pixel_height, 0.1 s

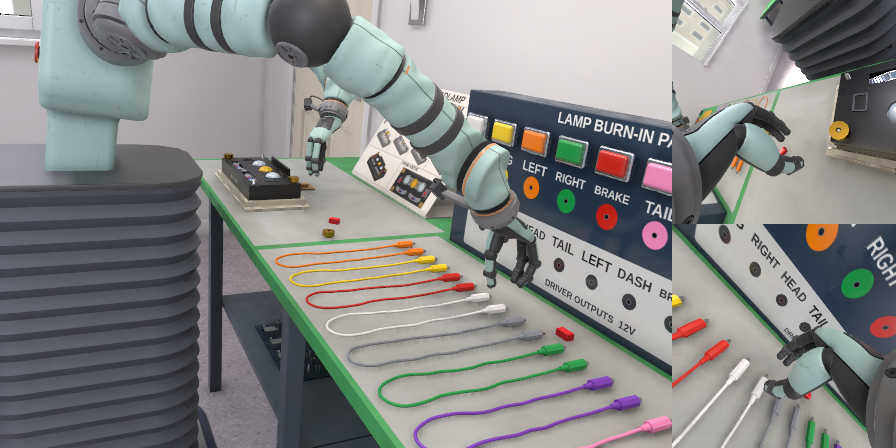R 277 330 794, -1 100 0, 92 1 40, 33, tips 12 16 104, 18 62 105, 3 62 105. L -22 285 1242, 0 100 1, 30 0 95, 34, tips 12 -16 104, 17 -63 105, 4 -62 105. Base. Camera 381, 2 31 95, 100 -7 0

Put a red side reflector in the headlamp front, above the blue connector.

R504277052500500500500t500500500i500500500m500500499 L315167097500500500501t500500500i500500500m500500500 B504454500
